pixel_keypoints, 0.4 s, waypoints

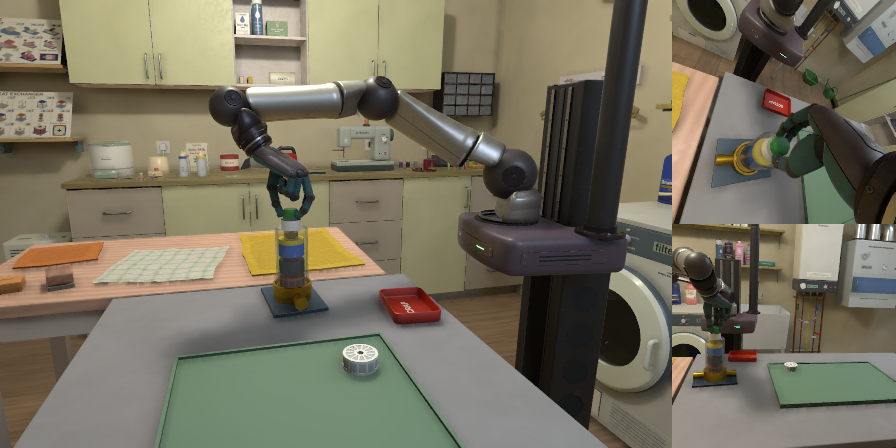R -92 -26 883, 1 98 22, 99 3 -17, 24, tips 15 26 124, 24 65 125, 6 64 126, -10 42 56, -22 42 51. Base. Camera 1187, 0 -97 -22

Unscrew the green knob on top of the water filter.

R452390500446476519463482481t500492500i500508500m500510499r500500503l500498503 B500500500
